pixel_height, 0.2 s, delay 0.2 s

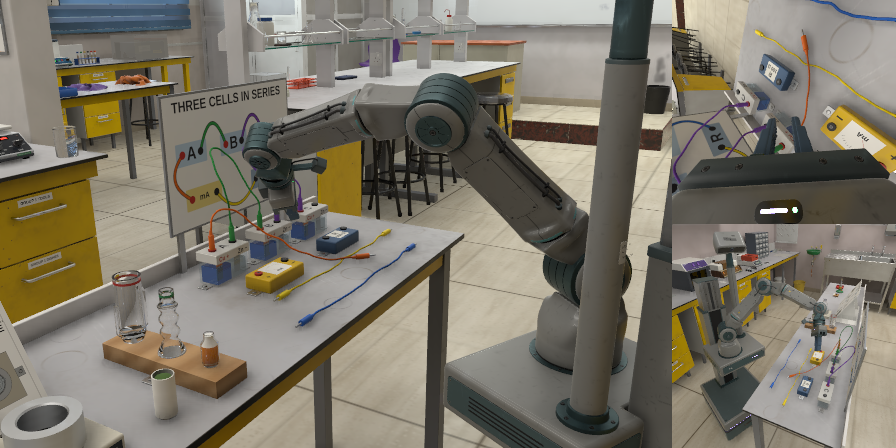R -97 394 1350, 17 73 66, 9 66 -75, 21. Base. Camera 530, 0 30 95, 100 2 0

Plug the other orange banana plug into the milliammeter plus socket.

R322220097469508444500 B500500500
